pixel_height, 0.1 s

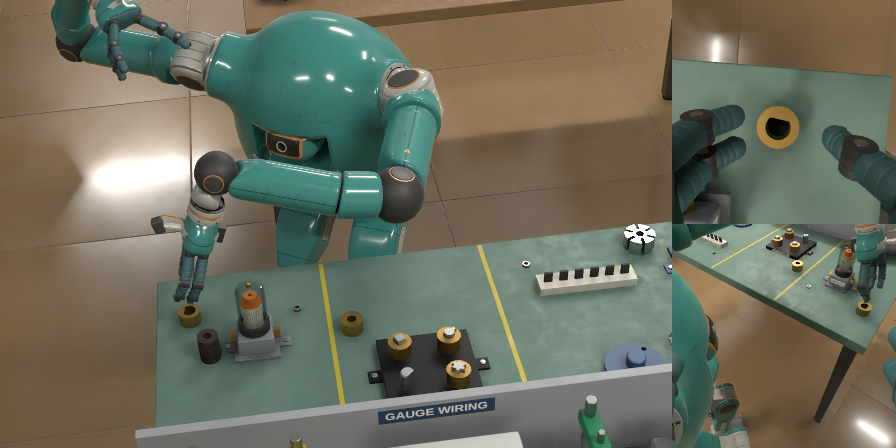R -411 1058 1862, 60 49 -64, -71 -4 -70, 126, tips 0 -75 146, 12 74 147, -12 74 147. L -337 1273 1451, -35 94 -6, -14 1 99, 49, tips 0 33 145, 12 -33 147, -12 -33 147. Base. Camera 1360, -4 62 78, 100 6 0

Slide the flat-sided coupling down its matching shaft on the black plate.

R152055301 L186291066500522500500t500501500i500500500m500500500 B500500500
